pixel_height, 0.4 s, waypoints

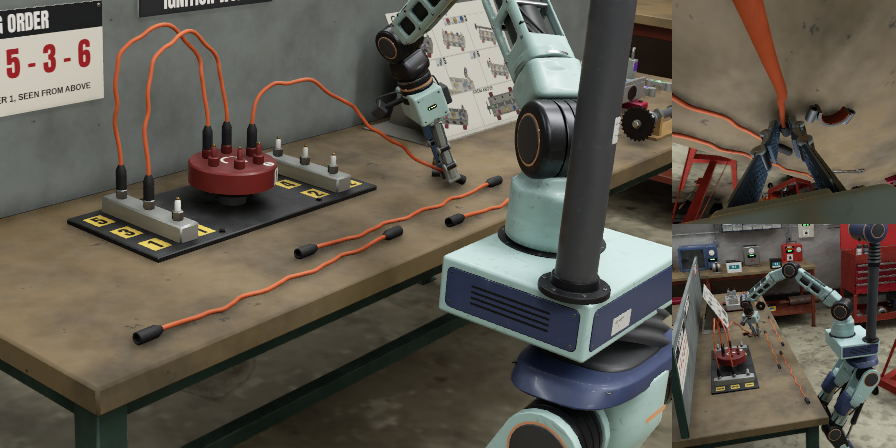R 248 627 2030, 40 90 13, -31 0 95, 18. Base. Camera 659, 2 35 94, 100 -5 0

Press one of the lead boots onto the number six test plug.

R447169032500502500510 B500500500
